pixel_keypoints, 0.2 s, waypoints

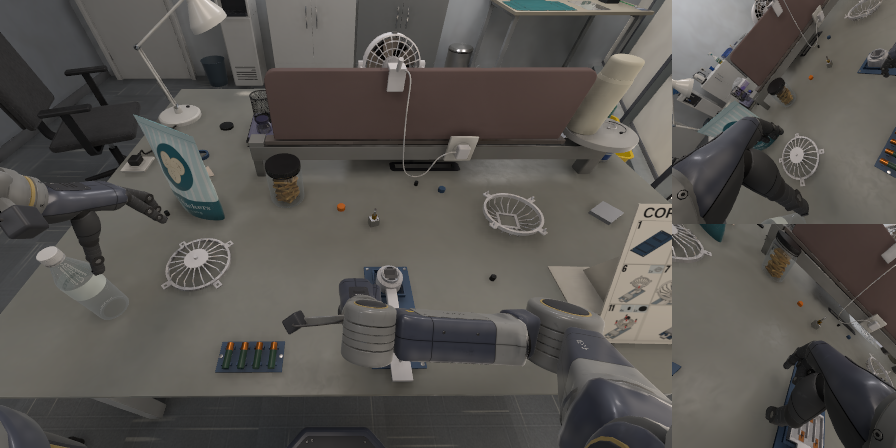R 26 188 596, 0 66 75, 0 -75 66, 42, tips 15 8 125, 15 86 126, 6 43 74, -10 41 66, -22 39 59. L -336 27 474, 0 67 74, -42 67 -61, 96, tips 15 12 123, 21 -106 124, 4 -106 125, -13 -107 122, -28 -104 102. Base. Head 0 48. Camera 625, 0 -67 -75

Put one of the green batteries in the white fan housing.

R516591502513659498512612505t500500500i500500500m500500500r500500500l500500500 L251437501265562500325487501 B493514501
